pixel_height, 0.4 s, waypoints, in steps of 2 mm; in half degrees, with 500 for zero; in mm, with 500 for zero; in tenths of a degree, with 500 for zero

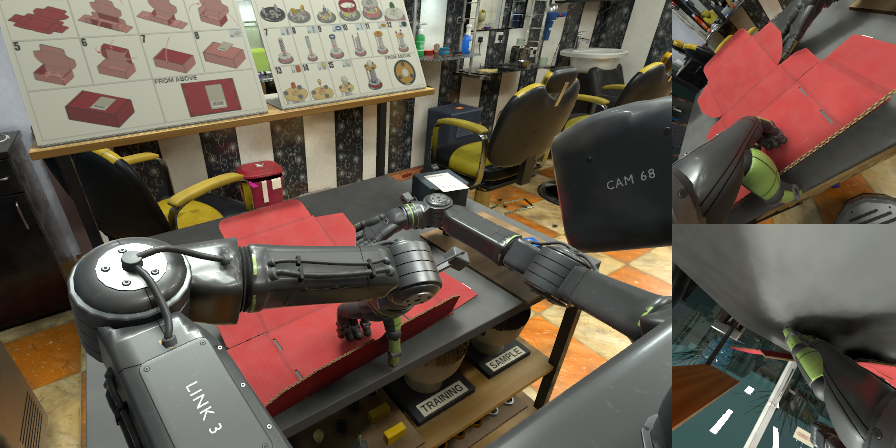R 5 401 763, -82 -55 -16, -51 83 -21, 29, tips 56 104 74, 27 142 100, 5 153 102, -17 145 97, -39 125 83. L 52 486 460, 6 99 -8, 50 -10 -86, 64, tips 15 -5 124, 21 -84 124, 3 -85 124, -13 -88 122, -27 -90 109. Base. Camera 1366, -2 49 87, 100 3 0

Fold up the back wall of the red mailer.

R331211495510475501499t500500500i500502497m500500500r500499500l497497503 L376349433497501499505t500498501i501493501m501494502r500500500l500500500 B500500500
